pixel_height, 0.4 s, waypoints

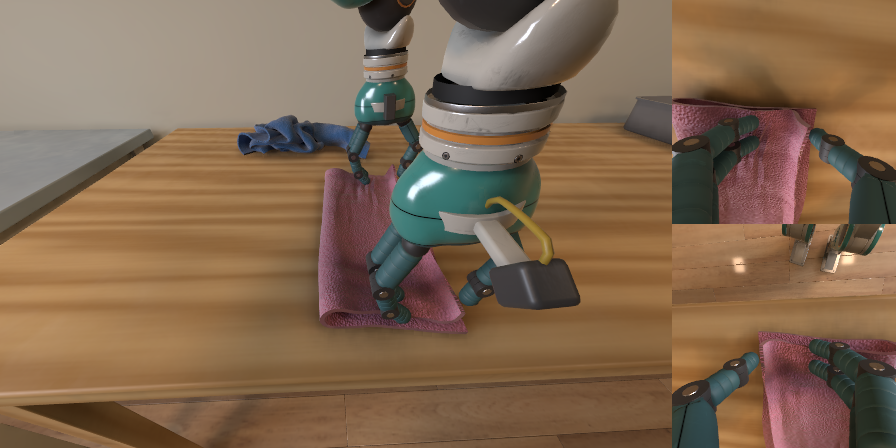R 94 197 132, 11 99 1, -99 11 -4, 50, tips 0 -34 146, 12 33 147, -12 33 147. L 85 196 392, 11 99 0, 99 -11 4, 50, tips 0 34 146, 12 -33 147, -12 -33 147. Base. Head 14 39. Camera 229, 0 63 78, 100 0 0

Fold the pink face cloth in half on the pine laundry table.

R451290040501501485501t500500500i500500500m500501500 L391167039500500485501t500500500i500500500m500500500 B500500500 E500500
